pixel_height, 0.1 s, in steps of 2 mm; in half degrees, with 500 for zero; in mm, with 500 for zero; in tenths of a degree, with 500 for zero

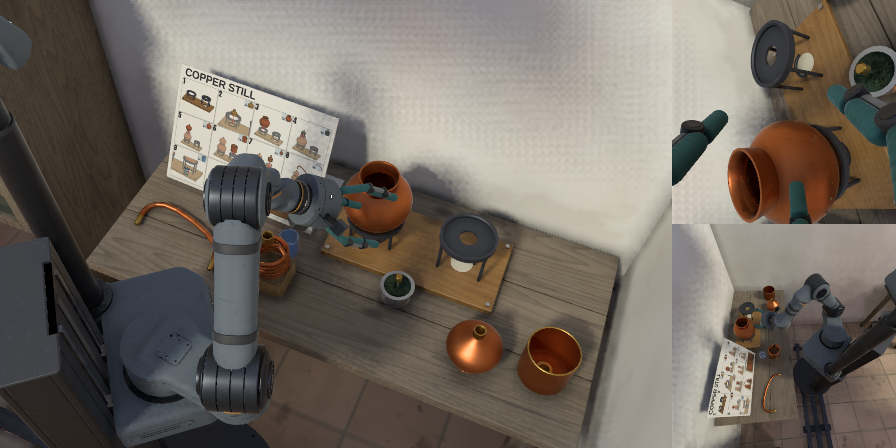R 93 1170 888, 74 61 27, -2 41 -91, 105. Base. Camera 2121, 1 80 59, 100 -1 0

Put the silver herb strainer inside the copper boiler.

R380238455498510504464
